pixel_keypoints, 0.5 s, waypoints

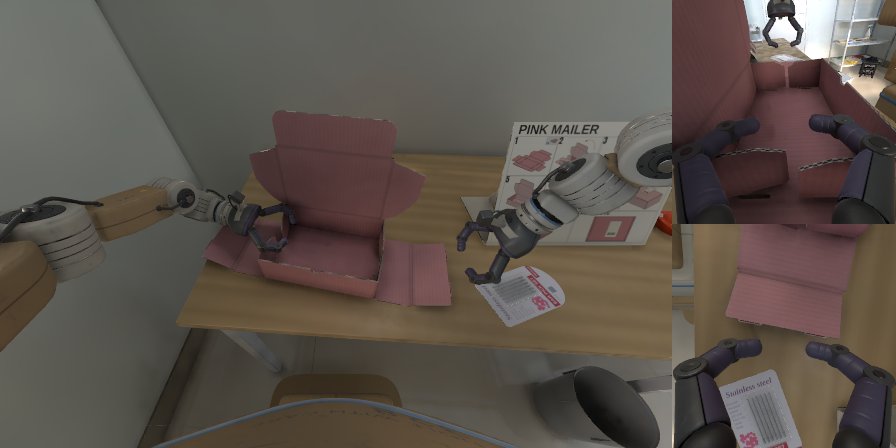R 272 81 495, -38 58 72, 5 -77 64, 42, tips 0 -29 130, 0 29 131. L -104 18 552, 96 27 0, -21 75 -63, 47, tips 0 32 131, 0 -31 131. Base. Head 0 49. Camera 504, 0 -65 -76

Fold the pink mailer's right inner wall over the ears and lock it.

R668542616618590585612559574t500500500i500500500 L409499516451535505461499516t500503505i500495505 B500500500 E500500
